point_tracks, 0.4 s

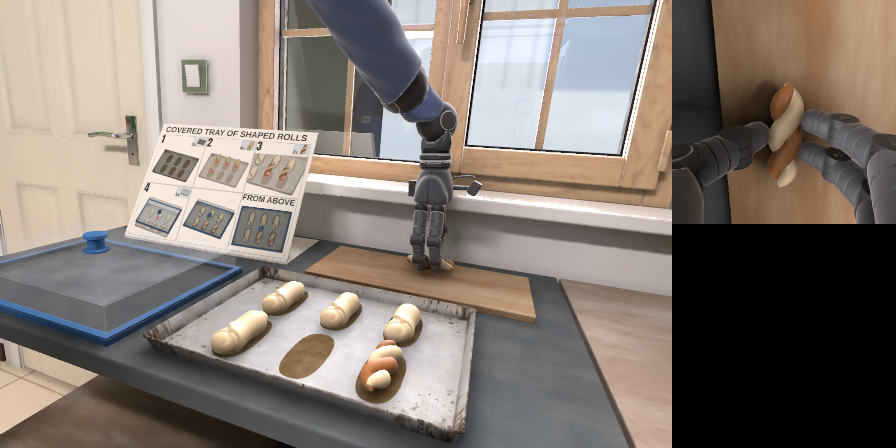R 191 68 782, 1 98 18, -44 16 -88, 26, tips 0 -24 176, 15 24 177, -15 24 177. Base. Camera 281, 5 -97 -24
0: (433.1, 197.0, 0.761)
1: (433.4, 254.3, 0.803)
2: (428.3, 259.8, 0.762)
3: (0.000, -0.024, 0.176)
4: (0.015, 0.024, 0.177)
5: (-0.015, 0.024, 0.177)
base: (0.000, 0.000, 0.000)

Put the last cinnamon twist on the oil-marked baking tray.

0: (429.0, 171.0, 0.730)
1: (429.6, 232.1, 0.768)
2: (427.7, 235.7, 0.740)
3: (0.000, -0.019, 0.174)
4: (0.015, 0.020, 0.177)
5: (-0.015, 0.020, 0.177)
